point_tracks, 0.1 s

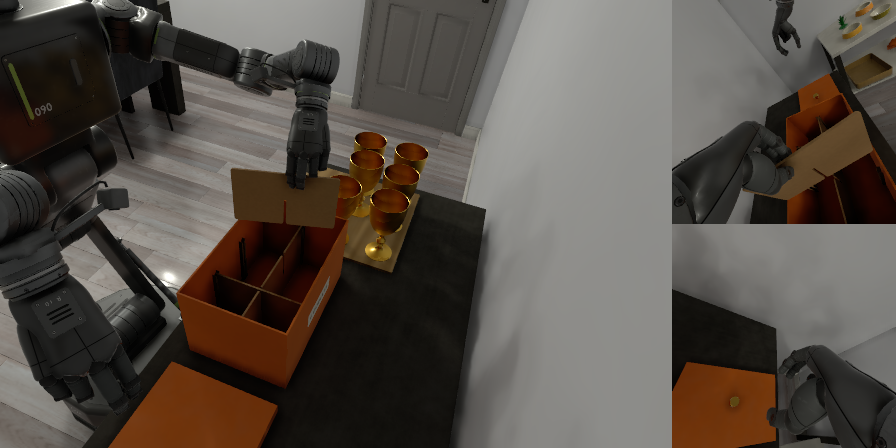R -265 177 503, -9 74 67, 70 52 -48, 52, tips 15 14 124, 24 80 125, 6 80 125, -10 40 66, -22 39 60. L -74 -82 826, -10 79 61, 2 -61 79, 0, tips 15 -39 124, 24 -51 125, 7 -51 125, -10 -40 60, -21 -39 54. Base. Camera 826, 9 -74 -67
0: (78.1, 312.8, 0.422)
1: (96.3, 353.4, 0.520)
2: (123.8, 395.8, 0.485)
3: (0.015, 0.014, 0.124)
4: (0.024, 0.080, 0.125)
5: (0.006, 0.080, 0.125)
6: (-0.010, 0.040, 0.066)
7: (-0.022, 0.039, 0.060)
10: (299.6, 122.7, 0.753)
11: (297.2, 177.8, 0.834)
12: (296.2, 183.3, 0.818)
13: (0.015, -0.039, 0.124)
14: (0.024, -0.051, 0.125)
15: (0.007, -0.051, 0.125)
16: (-0.010, -0.040, 0.060)
17: (-0.021, -0.039, 0.054)
base: (0.000, 0.000, 0.000)

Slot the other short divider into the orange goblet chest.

0: (77.7, 312.9, 0.422)
1: (96.0, 353.6, 0.520)
2: (123.5, 396.0, 0.485)
4: (0.024, 0.079, 0.125)
6: (-0.010, 0.041, 0.066)
7: (-0.021, 0.039, 0.060)
10: (298.6, 129.6, 0.743)
11: (296.7, 184.8, 0.824)
12: (295.2, 190.5, 0.808)
13: (0.020, -0.076, 0.102)
14: (0.019, -0.033, 0.115)
15: (0.004, -0.032, 0.113)
17: (-0.020, -0.038, 0.054)
